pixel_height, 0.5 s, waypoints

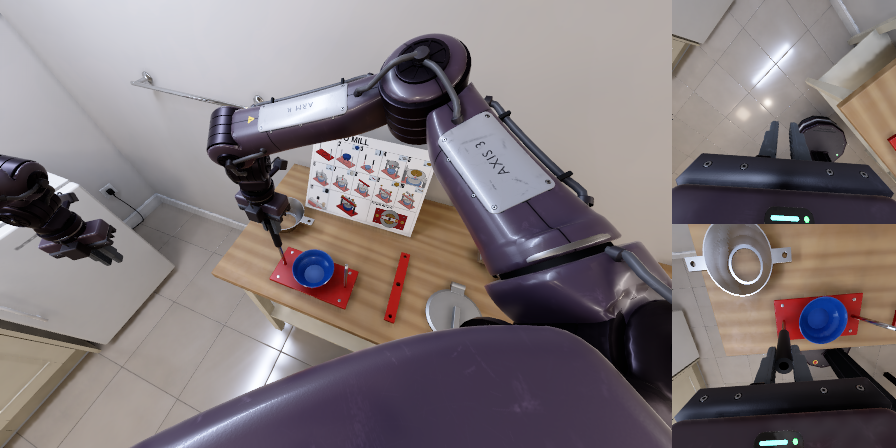R -165 506 364, 0 100 0, 93 0 -36, 20. L -575 549 293, 1 100 0, 94 0 34, 15. Base. Head -20 53. Camera 729, 0 80 60, 100 0 0

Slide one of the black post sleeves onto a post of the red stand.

R276240156500501500480 L111258180 B500500500
